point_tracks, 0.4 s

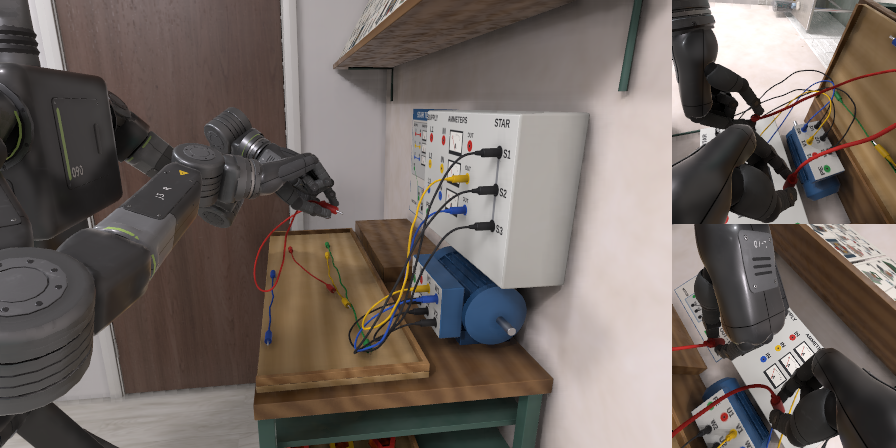R -12 -31 696, 70 61 37, 51 -79 34, 1, tips 15 35 124, 16 58 126, 7 45 63, -10 43 56, -22 42 51. L -39 -41 808, 72 51 48, -38 -29 88, 1, tips 13 -34 124, 16 -57 126, 7 -44 67, -10 -42 59, -21 -40 54. Base. Camera 418, -1 -96 -28
0: (273.9, 157.1, 0.652)
1: (324.3, 209.7, 0.693)
2: (330.9, 199.9, 0.700)
3: (0.015, 0.035, 0.124)
4: (0.016, 0.058, 0.126)
5: (0.007, 0.045, 0.063)
6: (-0.010, 0.043, 0.056)
7: (-0.022, 0.042, 0.051)
10: (266.2, 166.8, 0.751)
11: (313.2, 200.6, 0.818)
12: (316.9, 203.2, 0.799)
13: (0.013, -0.034, 0.124)
14: (0.016, -0.057, 0.126)
15: (0.007, -0.044, 0.067)
16: (-0.010, -0.042, 0.059)
17: (-0.021, -0.040, 0.054)
base: (0.000, 0.000, 0.000)

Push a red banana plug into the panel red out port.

0: (288.8, 152.5, 0.615)
1: (346.4, 209.4, 0.619)
2: (354.0, 199.9, 0.626)
3: (0.017, 0.046, 0.120)
4: (0.018, 0.046, 0.122)
5: (0.007, 0.045, 0.062)
7: (-0.021, 0.041, 0.051)
10: (298.1, 207.7, 0.758)
11: (343.2, 247.2, 0.801)
12: (346.0, 249.4, 0.782)
13: (0.016, -0.047, 0.120)
14: (0.018, -0.044, 0.122)
15: (0.007, -0.045, 0.063)
16: (-0.010, -0.043, 0.057)
17: (-0.022, -0.041, 0.052)
